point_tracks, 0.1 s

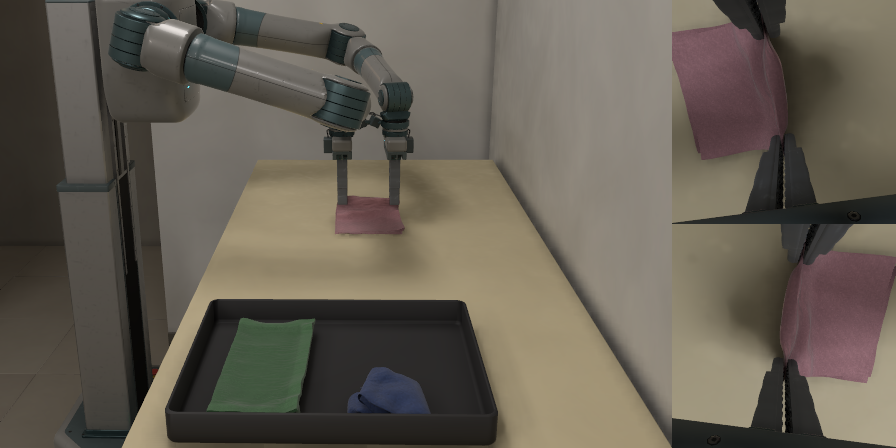R 16 -63 2027, 1 94 33, 0 33 -94, 4. L 147 -63 2028, 1 95 33, -1 -33 95, 4. Base. Camera 653, -1 -95 -33
0: (341.0, 151.6, 1.987)
1: (341.5, 196.5, 2.038)
2: (341.6, 199.4, 2.015)
10: (393.8, 151.8, 1.989)
11: (392.9, 196.8, 2.039)
12: (393.7, 199.6, 2.017)
base: (0.000, 0.000, 0.000)

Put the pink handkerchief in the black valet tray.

0: (340.7, 136.0, 1.956)
1: (341.0, 181.9, 2.008)
2: (341.1, 185.0, 1.983)
10: (394.6, 136.2, 1.956)
11: (393.5, 182.1, 2.007)
12: (394.4, 185.1, 1.983)
